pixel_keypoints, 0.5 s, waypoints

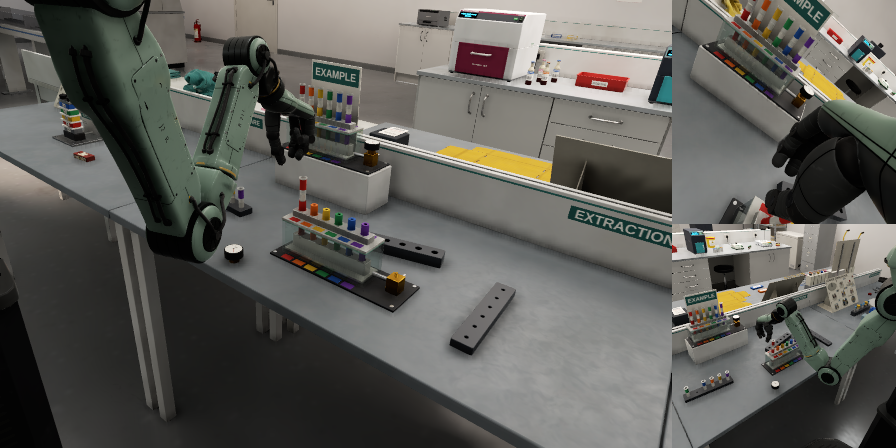R -109 -159 1080, -1 88 48, 61 -37 70, 27, tips 19 33 148, 30 79 150, 8 79 149, -13 48 79. Base. Camera 587, 5 -89 -45

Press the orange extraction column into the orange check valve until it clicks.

R403318631399391624411385621t500500500i500500500m500500500r500500500 B500500500
